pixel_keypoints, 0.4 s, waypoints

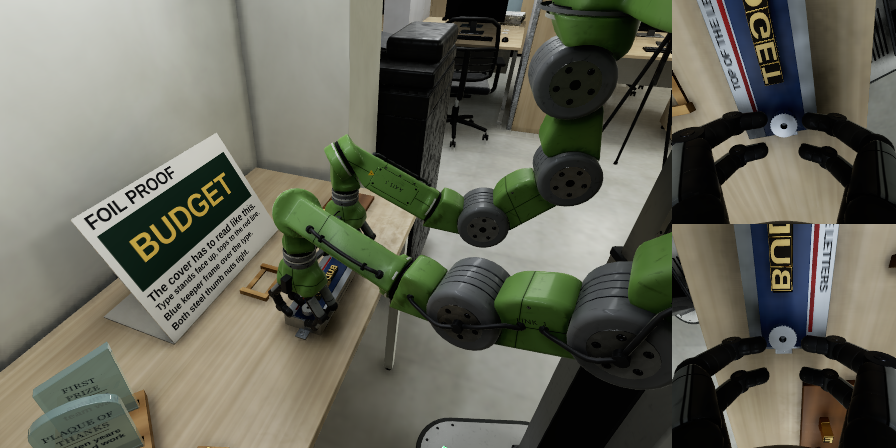R 22 69 987, 1 82 57, -92 -21 32, 32, tips 19 -24 131, 18 24 131, -18 24 130, -18 -24 131. L -64 186 822, 1 82 58, 81 33 -48, 32, tips 19 24 130, 18 -24 131, -18 -24 131, -18 24 131. Base. Camera 1478, -1 -82 -57

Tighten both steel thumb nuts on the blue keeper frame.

R502476507511540508494535506t500500499i500499500m500500501r500501500 L459563513473637512454621512t500501500i500499500m500500500r500500500 B500500500
